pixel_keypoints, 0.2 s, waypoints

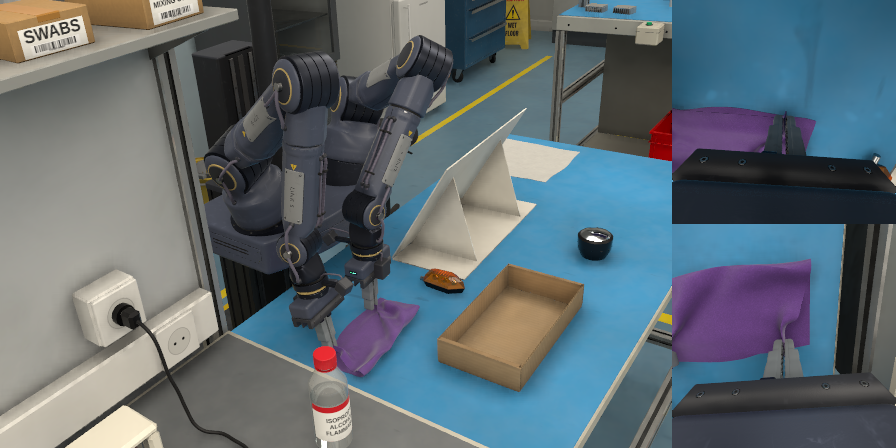R -13 239 1395, 25 90 35, -55 43 -71, 3. L 75 168 1514, 8 88 47, 55 -43 71, 4. Base. Camera 880, -8 -88 -47

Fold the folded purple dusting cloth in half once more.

R478599499498670502488685497 L530544500537609502530621498 B500500500
